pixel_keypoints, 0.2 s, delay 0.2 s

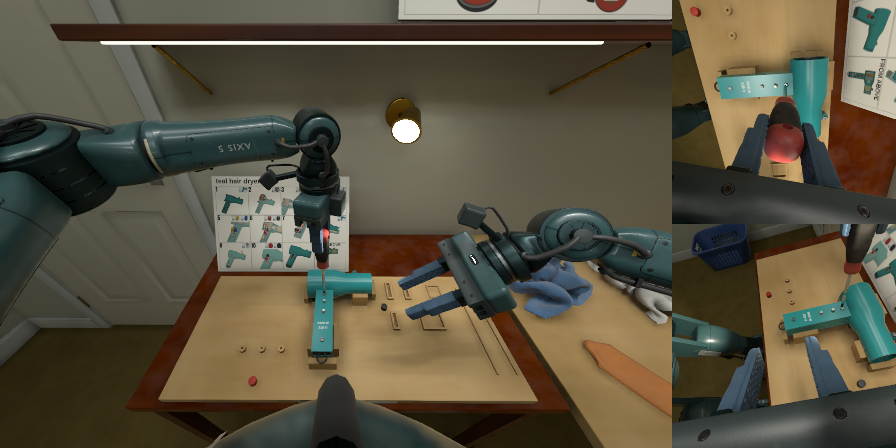R 120 116 357, -77 50 40, 1 -62 79, 42. L -30 33 452, 0 79 61, 29 -58 76, 31. Base. Head 0 38. Camera 1290, 0 -79 -61

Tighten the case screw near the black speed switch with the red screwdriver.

R651559500 L483444501483519474489527532
